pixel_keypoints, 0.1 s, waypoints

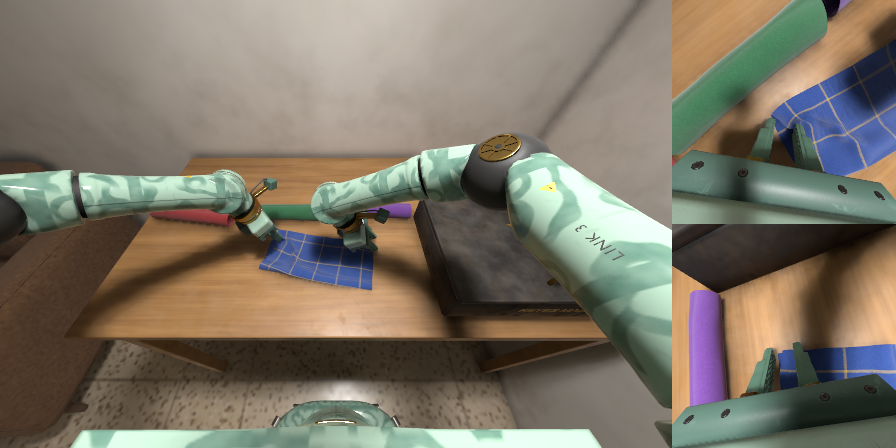R 100 49 615, 54 45 72, 0 85 -53, 26. L -173 27 634, 26 45 86, 61 61 -50, 26. Base. Head 0 50. Camera 530, 0 -64 -77

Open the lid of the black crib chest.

R515493499535512499537534499 L413479502441517501435502501 B500500500 E499500
